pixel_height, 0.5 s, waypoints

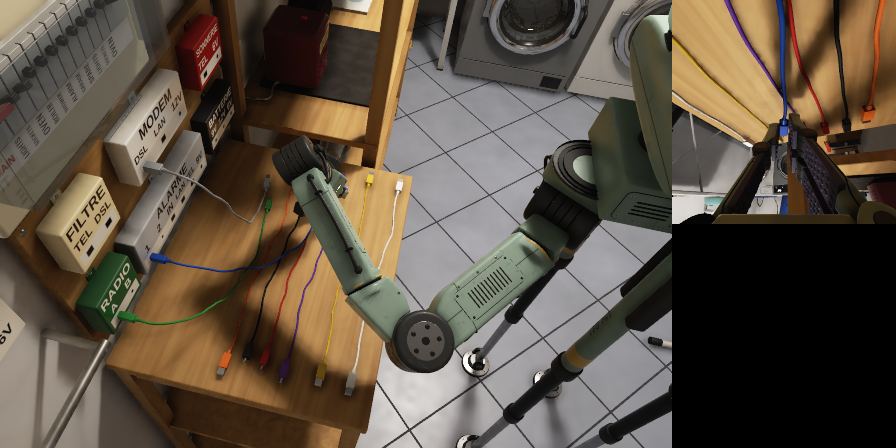R 52 815 718, 33 82 46, -81 0 59, 11. Base. Camera 873, 5 79 61, 100 -6 0

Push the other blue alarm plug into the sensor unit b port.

R308208107500436500489
